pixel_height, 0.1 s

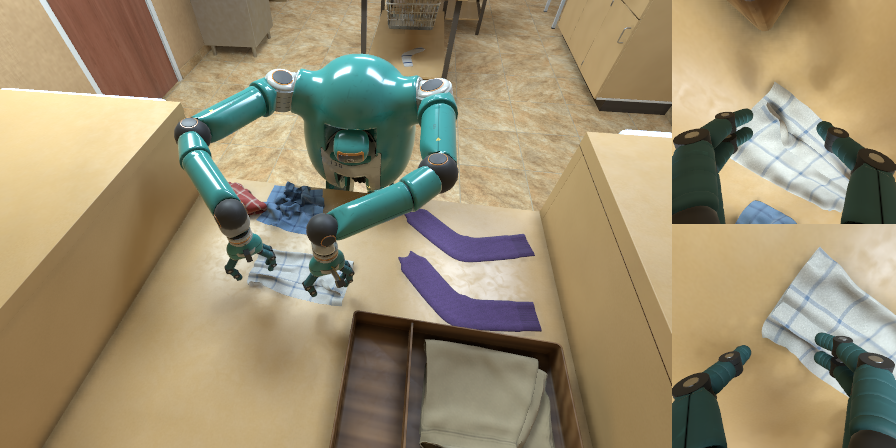R -267 819 527, 0 100 0, 91 0 42, 70, tips 0 -46 146, 12 42 147, -12 42 147. L -56 819 471, 0 100 -1, -91 0 -42, 71, tips 0 46 146, 12 -42 147, -12 -43 147. Base. Camera 878, -4 77 64, 100 5 0

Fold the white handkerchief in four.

R252269059500514500492t500504500i500496500m500496500 L330286058500513500492t500496500i500504500m500505500
